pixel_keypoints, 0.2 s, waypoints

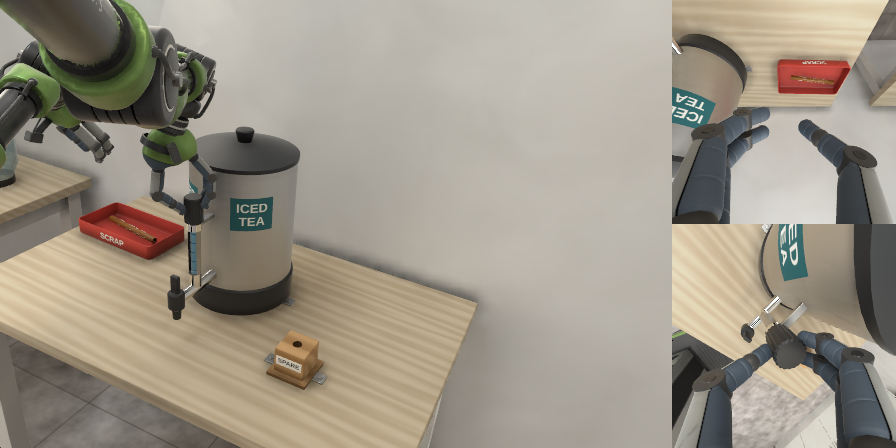R -263 -38 1006, 18 81 56, 87 -40 30, 25, tips 0 -20 144, 12 23 147, -12 20 146. L -483 -149 1099, 17 54 82, -85 -34 40, 31, tips 0 25 145, 12 -24 146, -12 -24 147. Base. Camera 724, 10 -89 -46

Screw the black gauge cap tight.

R336371523348466514363463495t500528487i500473489m500479491 L223322501250382500266391502t500500500i500500500m500500500 B500500500
